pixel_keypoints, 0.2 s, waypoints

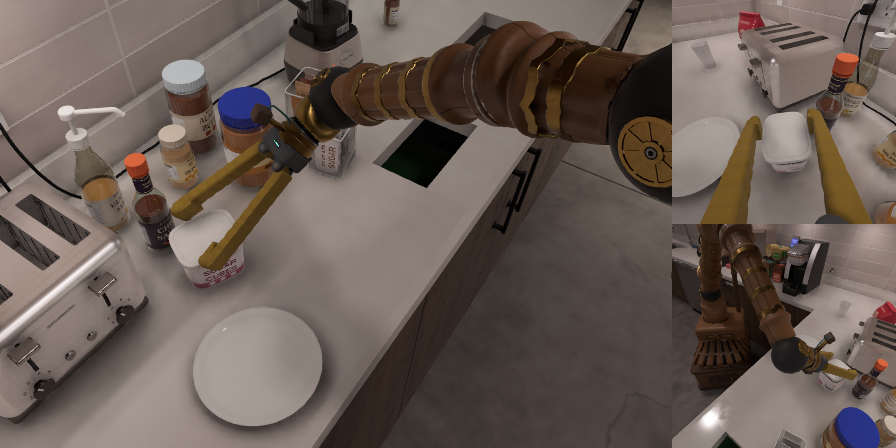R -227 17 947, -73 67 17, -52 -70 49, 94. Camera 833, 1 -65 -76

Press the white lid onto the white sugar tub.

R413443504376550508351485501
